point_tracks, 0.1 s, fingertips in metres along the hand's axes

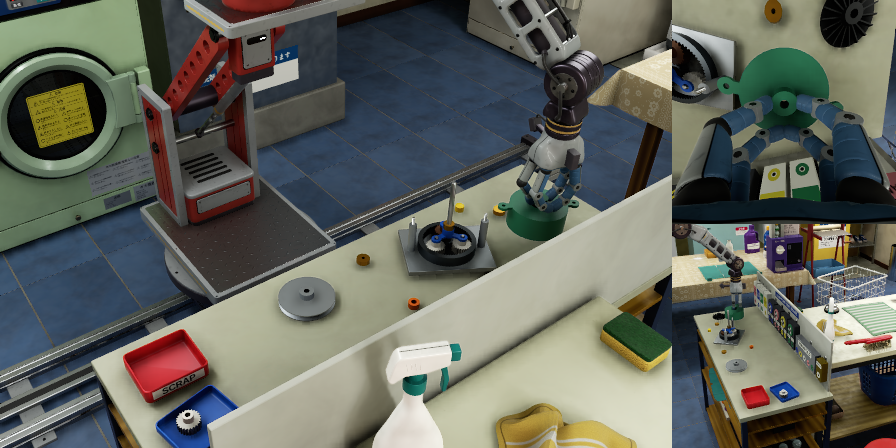R 389 -42 1362, -1 79 62, 94 -21 27, 22, tips 18 -18 146, 18 20 146, -18 5 141, -18 -5 141. Base. Camera 911, 0 -79 -61
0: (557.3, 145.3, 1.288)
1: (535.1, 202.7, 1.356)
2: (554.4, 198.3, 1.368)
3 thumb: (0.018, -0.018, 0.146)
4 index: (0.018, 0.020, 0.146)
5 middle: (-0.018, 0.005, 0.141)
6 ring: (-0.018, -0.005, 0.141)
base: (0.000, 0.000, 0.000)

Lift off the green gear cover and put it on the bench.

0: (553.7, 162.5, 1.310)
1: (535.8, 217.4, 1.380)
2: (548.1, 214.4, 1.388)
3 thumb: (0.018, 0.009, 0.133)
4 index: (0.017, -0.021, 0.124)
5 middle: (-0.018, -0.019, 0.127)
6 ring: (-0.018, 0.019, 0.126)
